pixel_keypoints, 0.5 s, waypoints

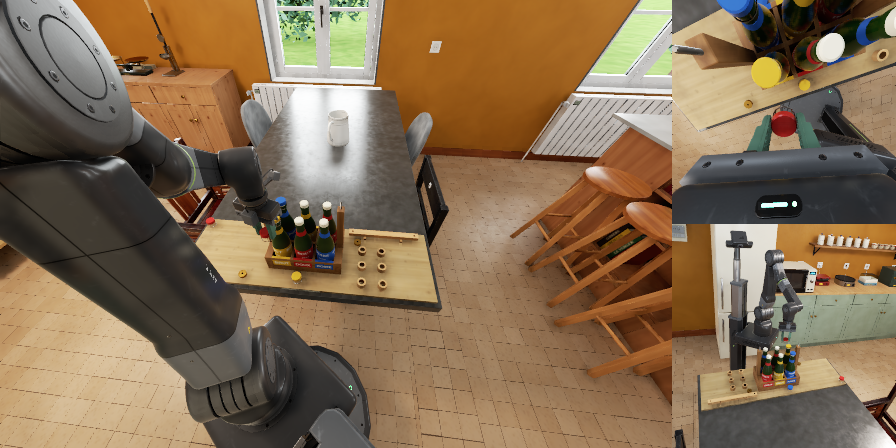R -203 24 650, -1 66 75, 94 27 -23, 34. Base. Head -49 48. Camera 763, 0 -67 -74

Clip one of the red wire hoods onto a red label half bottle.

R449425501449476493463478507 B500500500 E501500
